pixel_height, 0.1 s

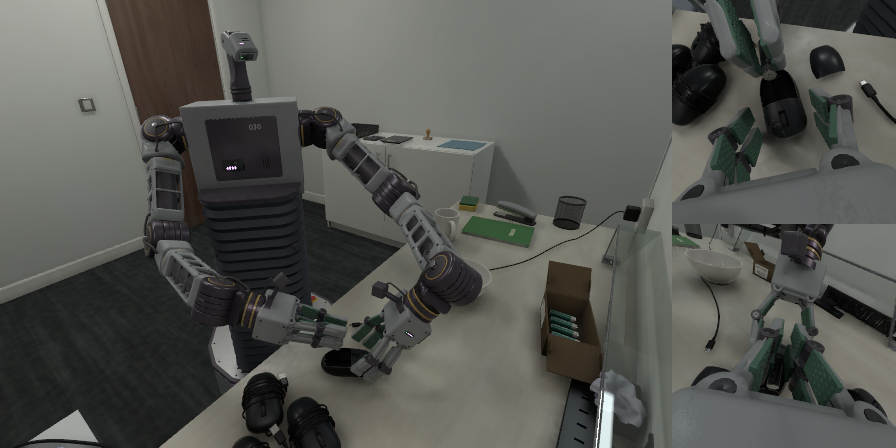R -21 454 486, 95 32 -5, -5 0 -100, 13. L 35 509 483, -64 77 4, 6 0 100, 72. Camera 544, -2 42 91, 100 4 0

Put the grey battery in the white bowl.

R334331090500500500495 L371344058
